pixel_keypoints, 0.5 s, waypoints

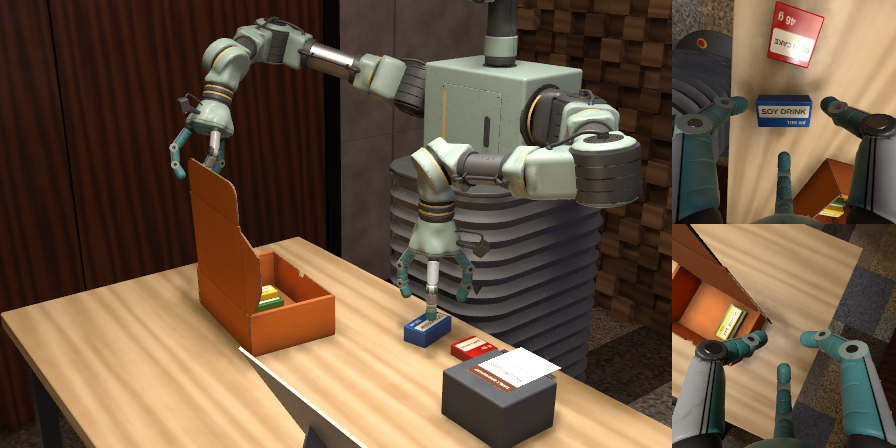R -273 -95 1536, -23 97 -12, -52 -2 85, 44, tips 0 -30 147, 26 15 146, -26 15 147. L 168 129 1349, 1 94 34, -17 34 -93, 92, tips 0 54 147, 47 -27 147, -47 -27 147. Base. Camera 657, -1 -94 -34

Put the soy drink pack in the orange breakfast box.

R376340500367427501356427498i500500500m501500500 L597558513592676512597630514t500500500i500500500m500500500 B500500500
